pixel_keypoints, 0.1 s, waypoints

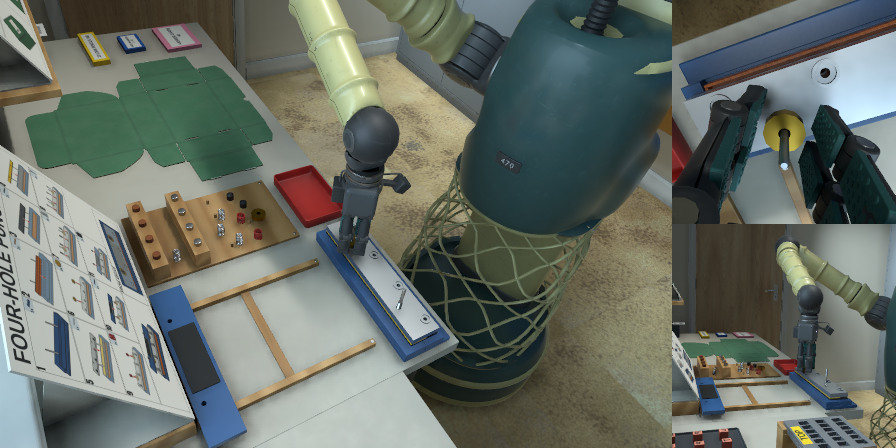R 31 24 955, -10 70 71, -8 70 -71, 38. Base. Camera 756, 11 -70 -70

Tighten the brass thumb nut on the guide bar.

R523446500504505493527530508 B500500500
